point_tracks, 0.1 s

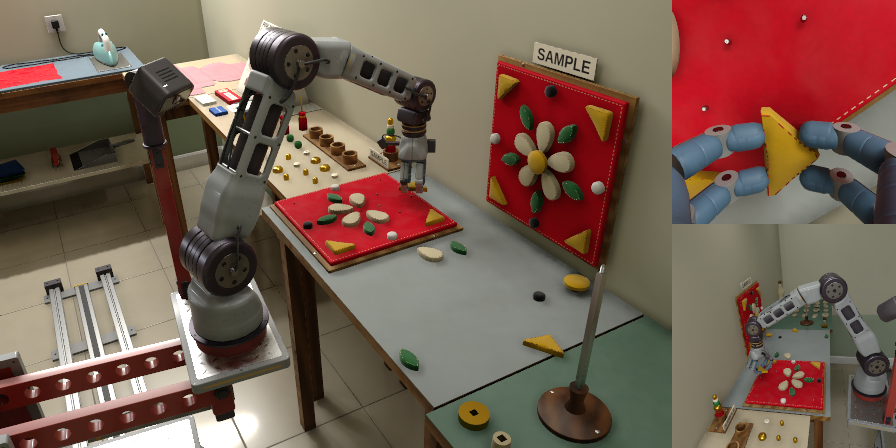R 197 -89 1555, 5 87 49, 20 -49 85, 22, tips 18 -20 130, 18 19 131, -18 19 131, -18 -19 130. Base. Camera 756, -5 -87 -50
0: (412.8, 143.9, 1.497)
1: (411.6, 191.6, 1.537)
2: (413.1, 184.4, 1.573)
3: (0.018, -0.020, 0.130)
4: (0.018, 0.019, 0.131)
5: (-0.018, 0.019, 0.131)
6: (-0.018, -0.019, 0.130)
base: (0.000, 0.000, 0.000)

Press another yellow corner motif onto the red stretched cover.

0: (396.4, 135.9, 1.547)
1: (395.4, 181.0, 1.594)
2: (397.1, 176.5, 1.617)
3: (0.018, -0.013, 0.127)
4: (0.018, 0.005, 0.123)
5: (-0.018, 0.006, 0.124)
6: (-0.018, -0.007, 0.124)
